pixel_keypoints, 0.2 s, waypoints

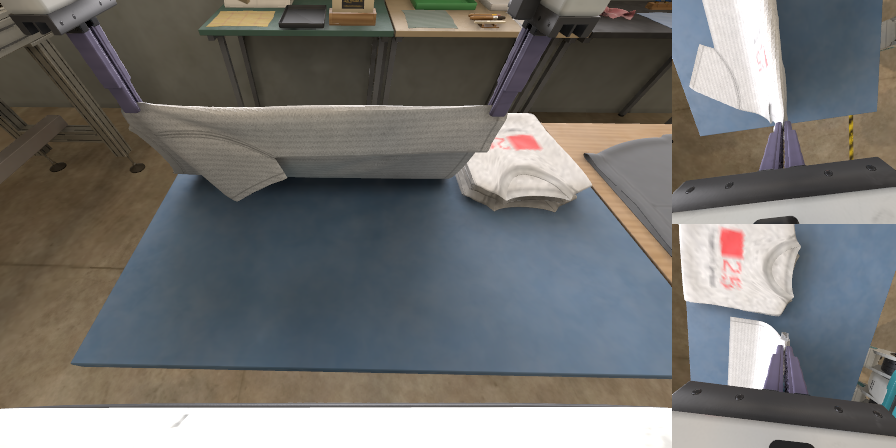R 275 -199 438, 0 61 80, -2 80 -60, 4. L -354 -209 447, 0 60 80, -2 80 -60, 4. Base. Head 0 53. Camera 485, 0 -60 -80

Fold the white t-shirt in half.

R704207506658329501662338508 L240203504293333507298324500 B500500500
